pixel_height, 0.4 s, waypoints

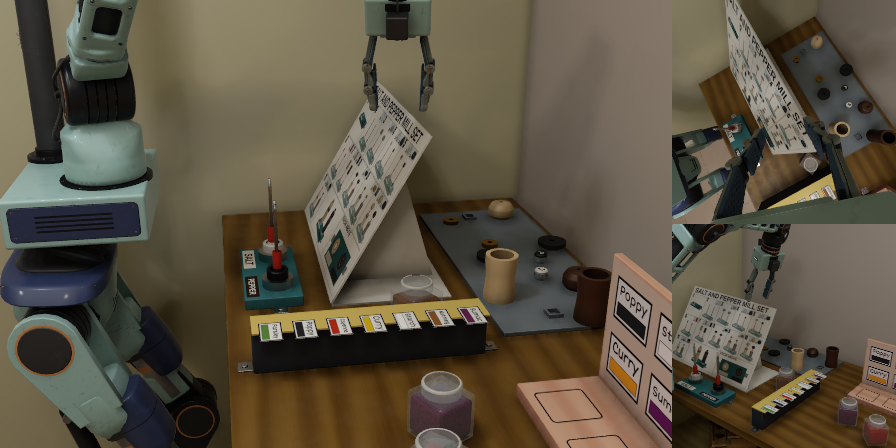R 97 265 1240, 4 93 36, 99 0 -11, 67. Base. Camera 599, 0 36 93, 100 1 0

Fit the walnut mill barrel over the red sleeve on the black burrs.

R456096341507536497500
